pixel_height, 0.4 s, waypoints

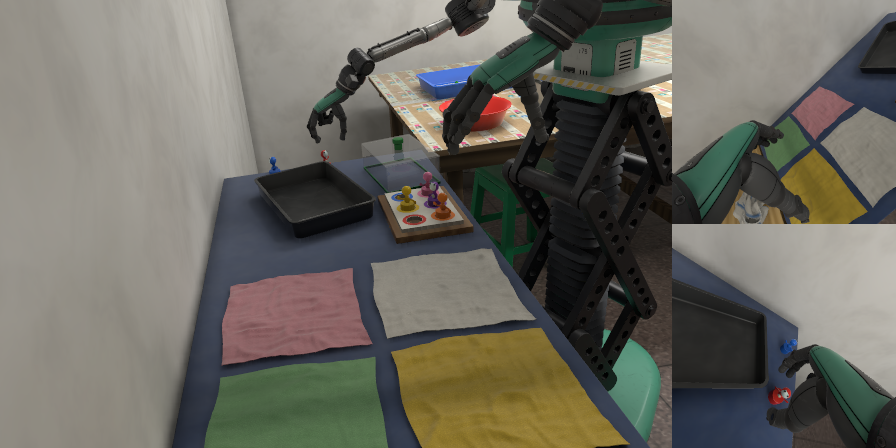R -73 487 1542, -1 100 1, -99 -1 10, 54, tips 15 13 125, 24 81 126, 6 82 126, -10 40 66, -21 39 60. L 187 259 734, -1 100 0, 100 1 -6, 96, tips 15 12 123, 21 -106 124, 4 -106 125, -13 -107 122, -28 -104 102. Base. Camera 608, -5 44 90, 99 11 0

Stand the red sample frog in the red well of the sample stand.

R321141093501517500501t500500500i500500500m500500500r500500499l499500500 L496137349
